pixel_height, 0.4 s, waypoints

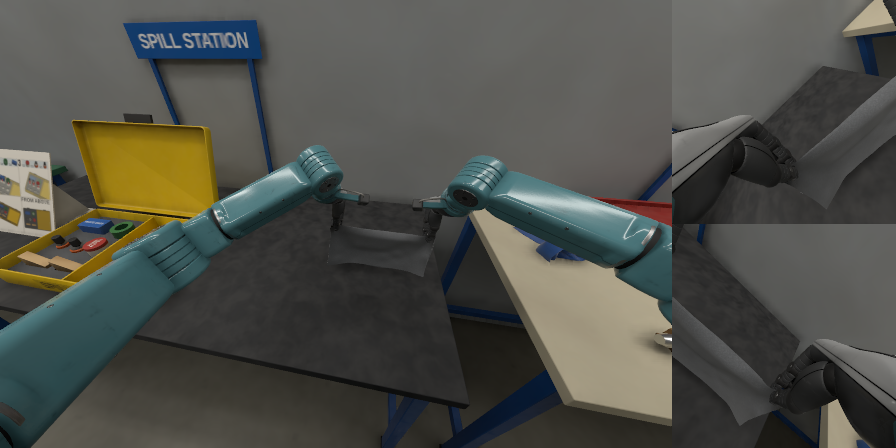R 236 365 439, 0 100 -1, 18 1 98, 0, tips 15 38 125, 22 49 125, 4 48 124. L 3 362 482, 0 100 0, -18 0 -98, 0, tips 15 -39 125, 21 -52 126, 5 -48 126. Base. Camera 530, 0 60 80, 100 0 0

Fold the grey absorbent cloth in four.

R427231167501500500500t504534483i496478489m501492495 L337220170t504464482i498523489m500513493 B500500500
